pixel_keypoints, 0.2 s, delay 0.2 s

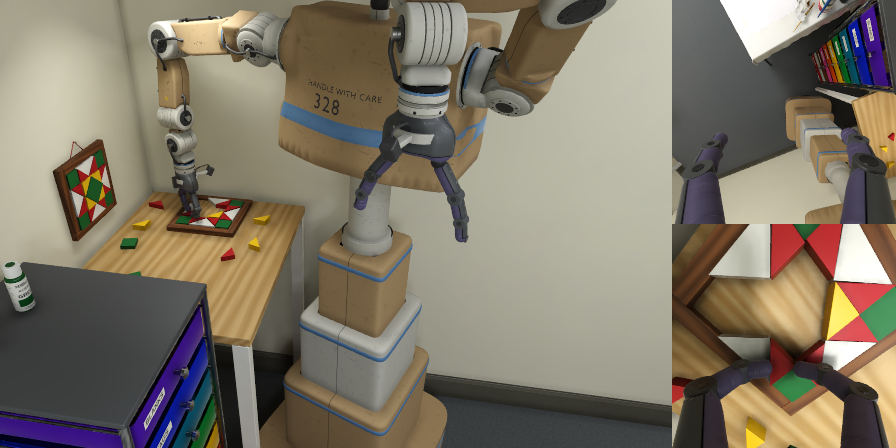R -434 -29 1572, -2 85 53, 60 44 -67, 21, tips 0 -20 130, 0 17 131. L 99 -11 704, -2 85 53, -86 -29 43, 126, tips 0 75 146, 0 -74 147. Base. Camera 840, 3 -85 -53

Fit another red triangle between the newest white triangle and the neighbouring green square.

R351431500351478505359491495t500490501i500512500 L581361500524464500623510500 B500500500
